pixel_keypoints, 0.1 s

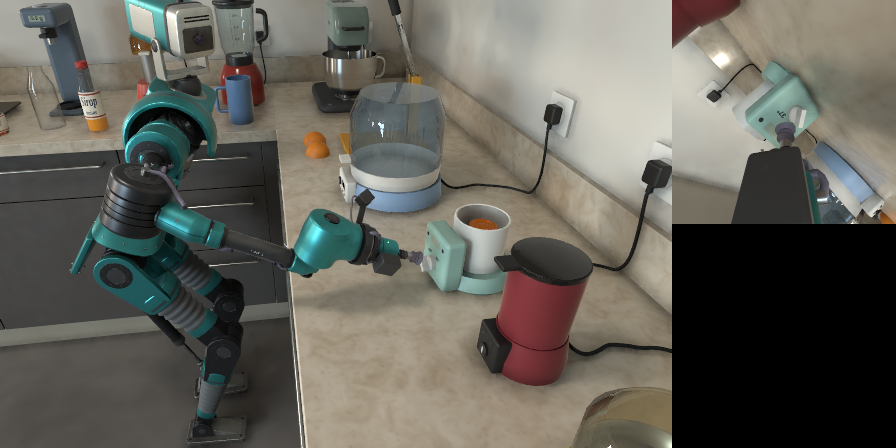R 143 59 804, 89 23 41, -45 62 64, 40. Camera 530, -1 -86 -51

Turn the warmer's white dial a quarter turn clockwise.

R530535512599540511580570511
